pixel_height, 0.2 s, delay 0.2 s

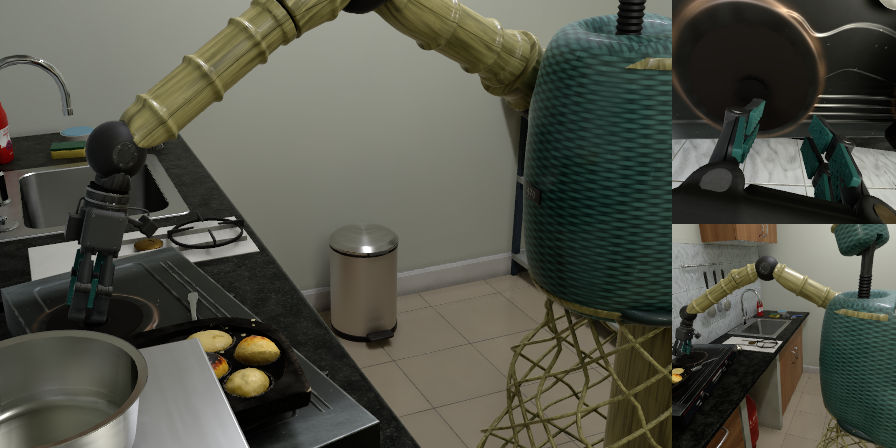R -378 581 1099, -24 94 -25, 35 -16 -92, 58. Base. Camera 740, -1 39 92, 100 1 0

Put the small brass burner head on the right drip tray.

R083284189 B500500500
